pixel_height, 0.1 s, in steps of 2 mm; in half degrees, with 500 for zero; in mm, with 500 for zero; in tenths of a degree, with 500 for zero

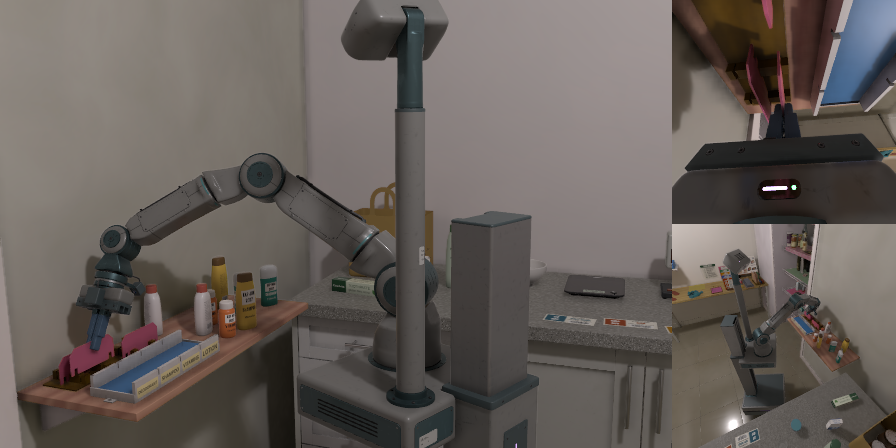R -524 496 1424, -19 88 -44, 92 0 -40, 2. Base. Camera 1501, 0 17 99, 100 2 0

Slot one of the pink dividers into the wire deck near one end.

R093335512500511500498 B500500500
